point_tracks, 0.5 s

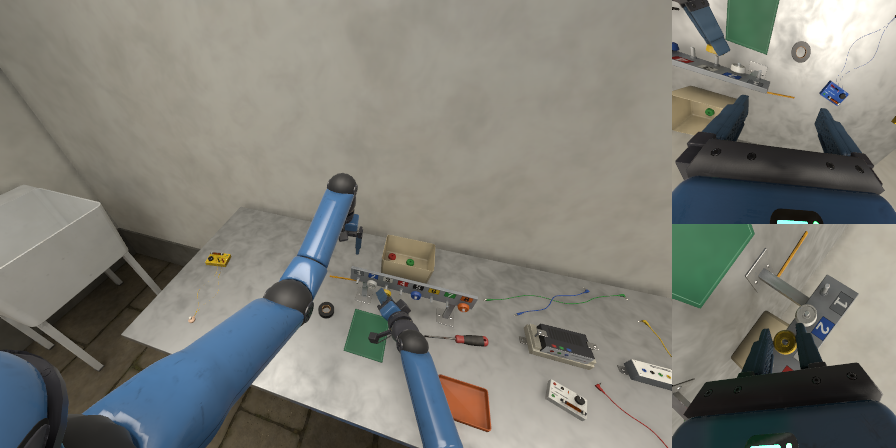R 163 244 888, -14 -30 94, -68 -67 -31, 34. L 16 72 835, 0 74 67, -99 -11 12, 94. Base. Camera 899, 0 -74 -67
0: (396.6, 318.6, 0.775)
1: (388.5, 300.4, 0.897)
2: (378.6, 291.1, 0.880)
10: (340.8, 216.9, 0.755)
11: (322.4, 243.7, 0.842)
12: (358.3, 248.1, 0.828)
base: (0.000, 0.000, 0.000)

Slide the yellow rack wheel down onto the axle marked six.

0: (431.3, 333.7, 0.743)
1: (414.9, 309.7, 0.859)
2: (411.2, 306.2, 0.853)
10: (340.9, 217.0, 0.754)
11: (322.5, 243.7, 0.842)
12: (358.4, 248.2, 0.828)
